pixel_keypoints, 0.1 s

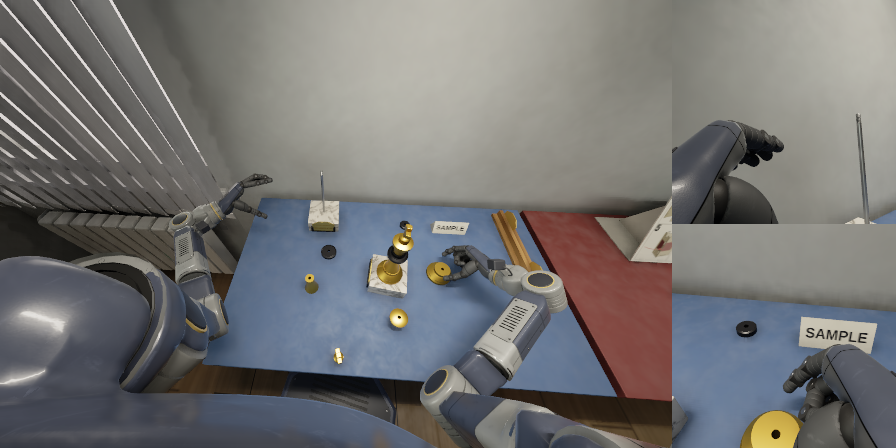R 343 128 692, -56 38 73, 22 -79 58, 46, tips 15 5 125, 15 88 126, 6 44 74, -10 40 66, -21 39 60. L -225 -83 722, 86 7 51, -18 97 17, 96, tips 15 12 123, 21 -106 124, 4 -106 125, -13 -107 122, -28 -104 102. Base. Head 16 53. Camera 1474, 0 -59 -81

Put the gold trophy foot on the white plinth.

R649545504610573507608548499t500501500i500500500m500500500r500500499l501500500 L389452500 B500500500
